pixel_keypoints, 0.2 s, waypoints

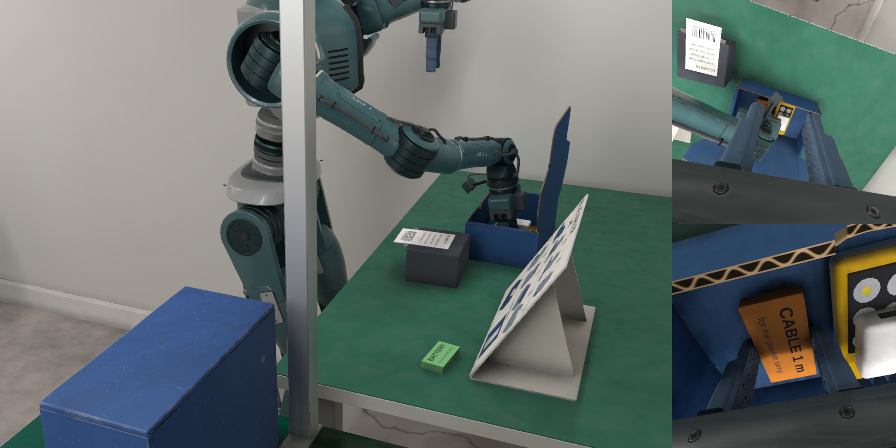R 390 40 1797, 20 93 30, 40 -36 84, 45. L 208 -343 1729, 1 92 39, 30 -37 88, 35. Base. Camera 753, 0 -92 -39

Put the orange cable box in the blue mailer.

R666449500669534497677516502 B500500500
